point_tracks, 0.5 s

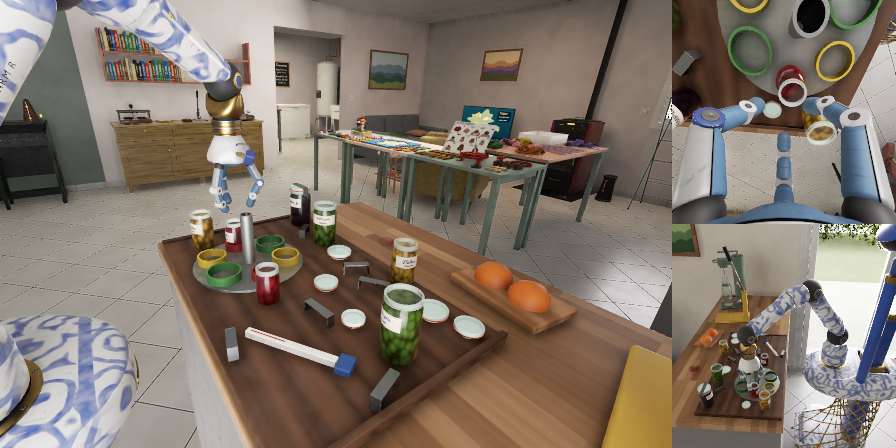R -229 -50 750, -3 92 39, -98 5 -19, 50, tips 0 -33 147, 28 16 147, -29 16 147. Base. Camera 366, 3 -92 -38
0: (228.1, 147.0, 0.704)
1: (249.2, 200.3, 0.757)
2: (216.9, 201.4, 0.743)
3: (0.000, -0.033, 0.147)
4: (0.028, 0.016, 0.147)
5: (-0.029, 0.016, 0.147)
base: (0.000, 0.000, 0.000)

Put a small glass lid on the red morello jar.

0: (231.1, 164.7, 0.770)
1: (250.2, 213.1, 0.820)
2: (220.7, 213.4, 0.812)
3: (0.000, -0.034, 0.147)
4: (0.029, 0.017, 0.146)
